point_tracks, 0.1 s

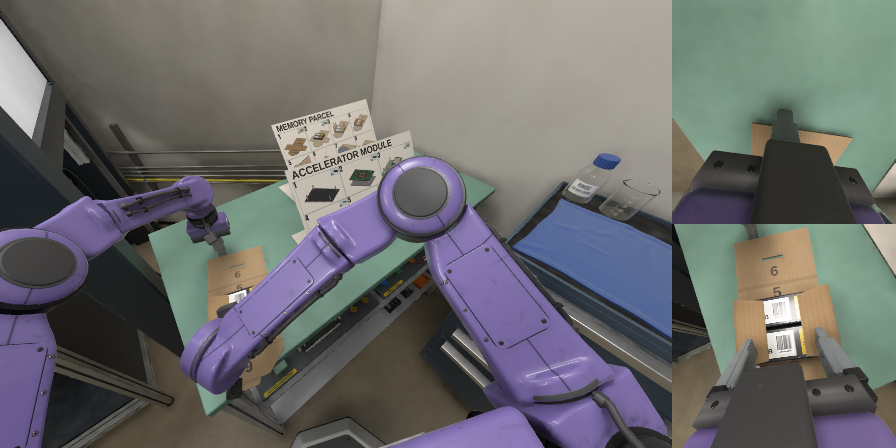R -214 208 529, -25 13 96, 92 -27 28, 84. L -344 78 708, 0 71 70, 93 -26 26, 0. Camera 1427, 0 -71 -70
0: (230.5, 332.5, 0.414)
1: (215.1, 324.7, 0.514)
2: (263.1, 306.9, 0.543)
10: (205.0, 220.0, 0.624)
11: (224.0, 248.0, 0.710)
12: (216.9, 249.9, 0.705)

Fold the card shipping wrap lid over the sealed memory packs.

0: (231.3, 332.3, 0.416)
1: (215.7, 324.9, 0.517)
2: (263.5, 307.2, 0.546)
10: (205.8, 221.7, 0.625)
11: (224.6, 249.4, 0.712)
12: (217.6, 251.3, 0.706)
